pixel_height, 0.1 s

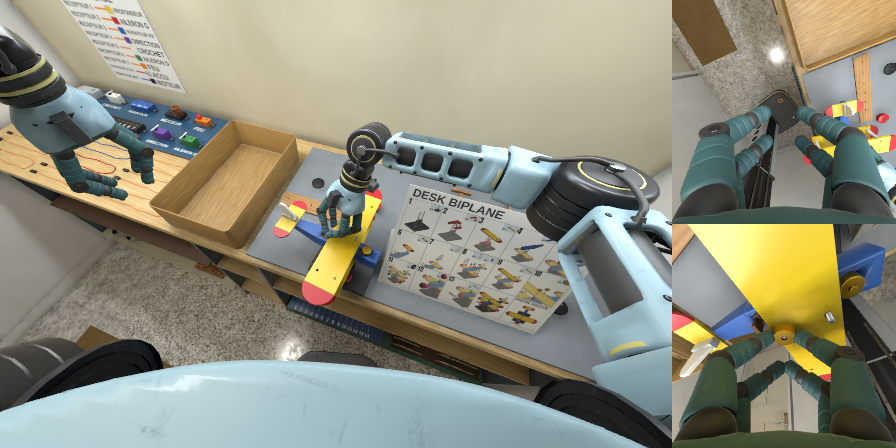R -6 481 291, -30 92 -25, 62 -1 -78, 18, tips 18 -17 130, 19 18 131, -19 6 128, -19 -5 127. L -330 276 262, 0 100 0, 66 0 75, 26, tips 19 21 131, 19 -21 131, -19 -21 131, -19 21 131. Base. Head 5 57. Camera 692, 0 84 54, 100 0 0

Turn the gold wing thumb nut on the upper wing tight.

R333229215501468500506t500497500i500504500m500503500r500496500 L126178416500500500501t500501500i500500500m500500500r500500500 B500500500
